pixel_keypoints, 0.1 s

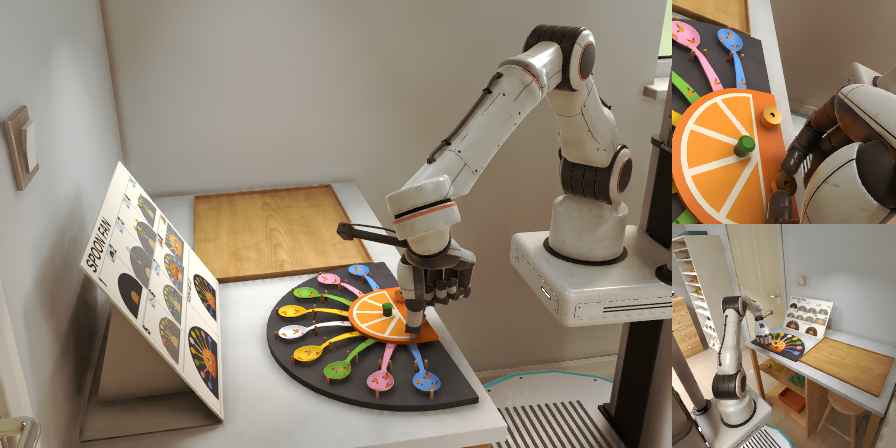R 138 163 1130, 0 92 39, 31 -37 87, 8, tips 24 45 154, 26 86 156, 9 62 100, -14 57 89, -30 56 80. Base. Camera 627, -2 -92 -39

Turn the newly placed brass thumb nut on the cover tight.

R584550500578650505585643495t501505498i501494498m500500497r499500496l501501498 B500500500
